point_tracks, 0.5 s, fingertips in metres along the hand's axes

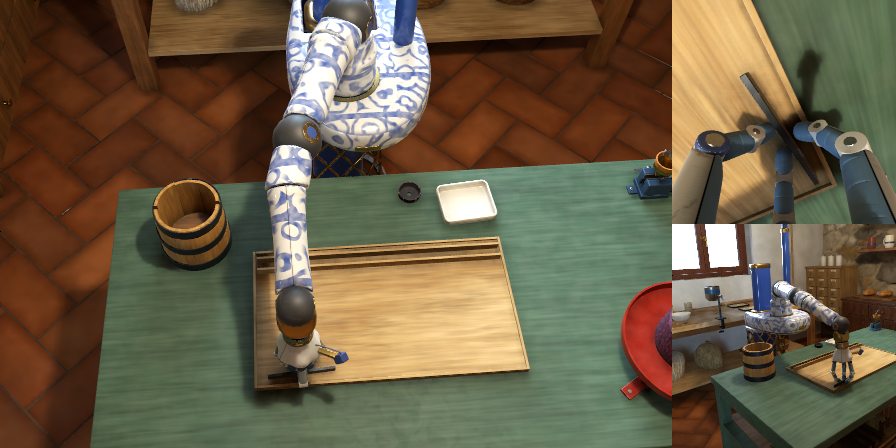R -72 304 1487, 1 61 79, -78 49 -38, 22, tips 0 -19 146, 16 10 147, -17 10 146. Base. Camera 1442, 0 -54 -84
0: (297.9, 340.7, 1.392)
1: (308.6, 362.8, 1.495)
2: (292.3, 374.3, 1.479)
3 thumb: (0.000, -0.019, 0.146)
4 index: (0.016, 0.010, 0.147)
5 middle: (-0.017, 0.010, 0.146)
base: (0.000, 0.000, 0.000)

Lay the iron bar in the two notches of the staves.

0: (297.7, 341.1, 1.392)
1: (306.8, 364.2, 1.493)
2: (293.8, 373.4, 1.480)
3 thumb: (0.000, -0.015, 0.146)
4 index: (0.013, 0.007, 0.147)
5 middle: (-0.013, 0.008, 0.147)
